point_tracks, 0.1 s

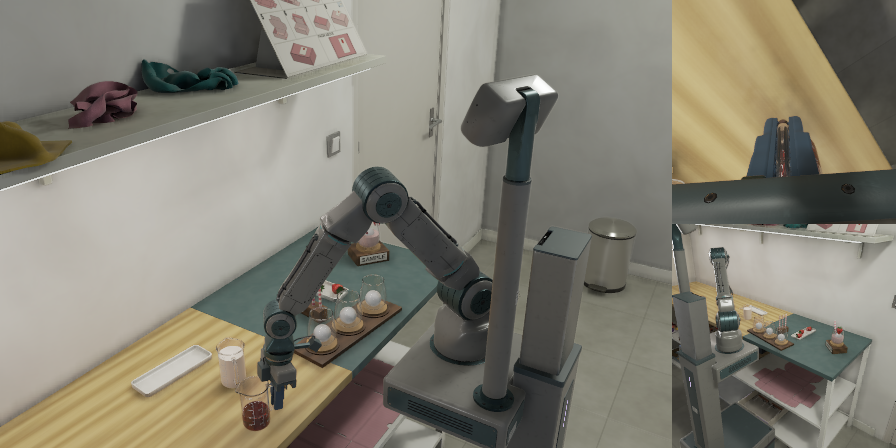R -138 415 1440, -6 92 38, 44 37 -82, 8. Base. Camera 1015, -2 -91 -42
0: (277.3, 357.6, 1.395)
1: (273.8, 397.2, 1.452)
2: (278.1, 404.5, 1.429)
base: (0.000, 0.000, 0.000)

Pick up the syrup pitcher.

0: (277.9, 352.6, 1.390)
1: (274.9, 393.6, 1.444)
2: (278.0, 398.8, 1.427)
